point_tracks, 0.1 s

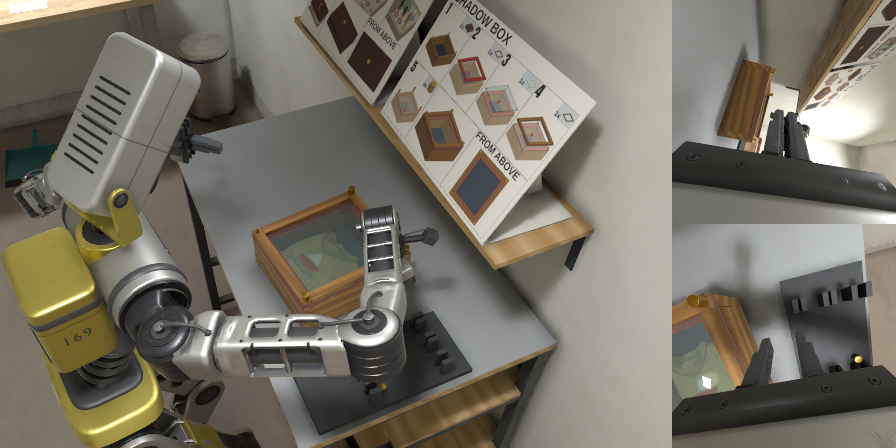R 123 126 1277, 22 60 77, 41 66 -63, 30. L -290 -186 1544, 96 23 -17, 4 -69 -72, 4. Base. Camera 1945, 0 -70 -72
0: (387.2, 251.9, 1.185)
1: (390.5, 276.9, 1.293)
2: (402.2, 294.8, 1.261)
10: (170.8, 136.3, 1.564)
11: (215.3, 142.7, 1.535)
12: (216.2, 150.2, 1.552)
base: (0.000, 0.000, 0.000)

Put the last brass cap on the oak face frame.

0: (389.4, 270.3, 1.161)
1: (389.5, 295.7, 1.268)
2: (401.6, 314.9, 1.236)
10: (170.8, 136.3, 1.564)
11: (215.2, 142.2, 1.534)
12: (216.3, 150.7, 1.554)
